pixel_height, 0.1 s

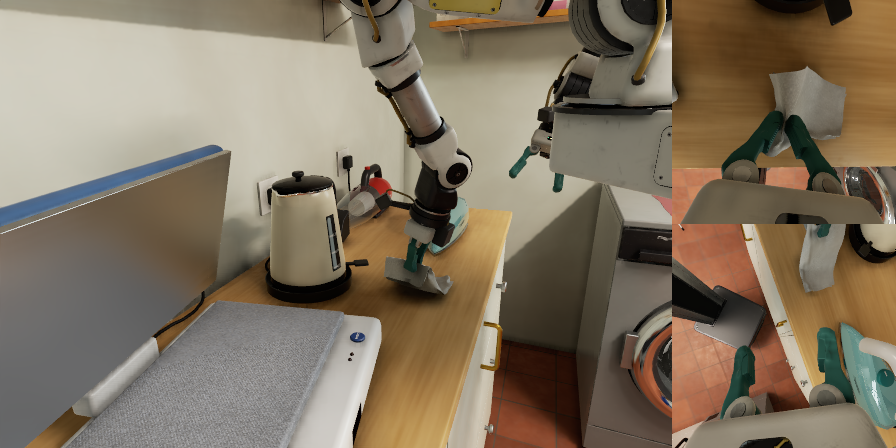R 386 207 838, -46 83 -31, -82 -26 52, 70. L 127 327 726, -23 96 17, 60 0 80, 3. Camera 409, -1 32 95, 100 5 0

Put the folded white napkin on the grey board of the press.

R535178201500500500500 L413261082500500500502
